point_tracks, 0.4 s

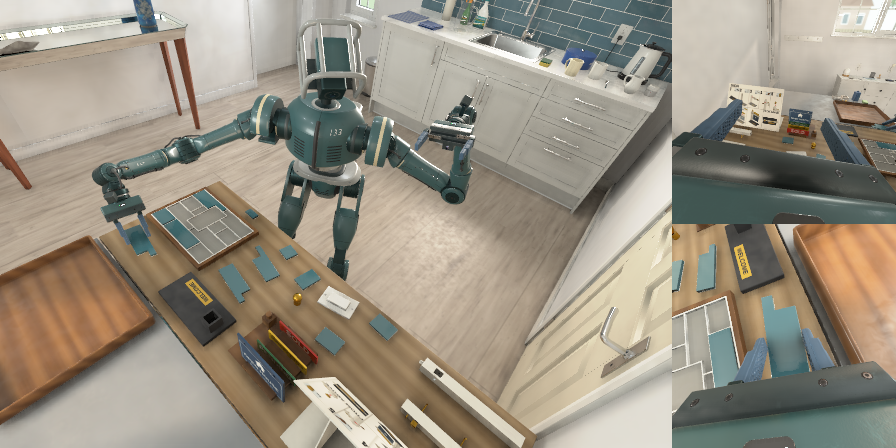R -624 41 1088, 35 92 17, -77 39 -50, 49. L 277 -198 923, -52 61 -59, -85 -30 44, 110. Base. Camera 936, 9 -71 -70
0: (119.2, 200.7, 1.068)
1: (148.2, 231.7, 1.105)
2: (124.9, 240.7, 1.071)
10: (452.9, 128.6, 0.994)
11: (415.4, 144.2, 0.952)
12: (463.1, 154.0, 0.895)
base: (0.000, 0.000, 0.000)

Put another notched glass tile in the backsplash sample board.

0: (118.8, 199.8, 1.065)
1: (146.4, 231.5, 1.100)
2: (126.1, 239.3, 1.070)
